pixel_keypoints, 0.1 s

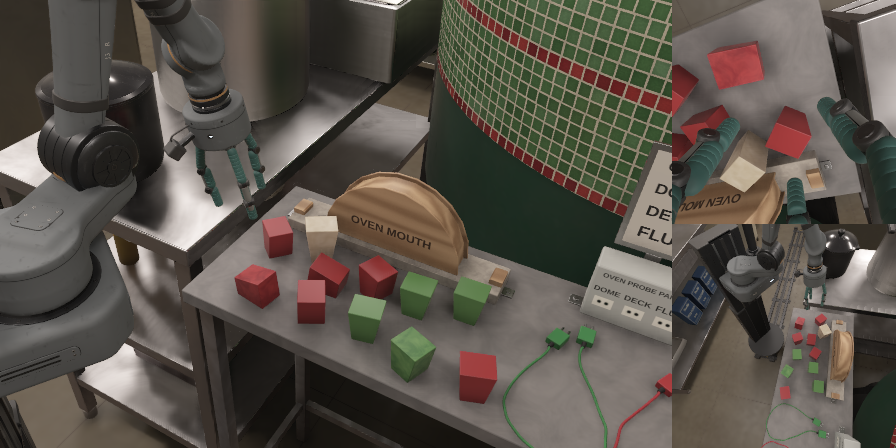R -168 -47 1118, 15 74 65, -98 6 17, 82. Base. Camera 819, 3 -79 -62

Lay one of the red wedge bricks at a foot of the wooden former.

R388397500436473496382495480 B500500500
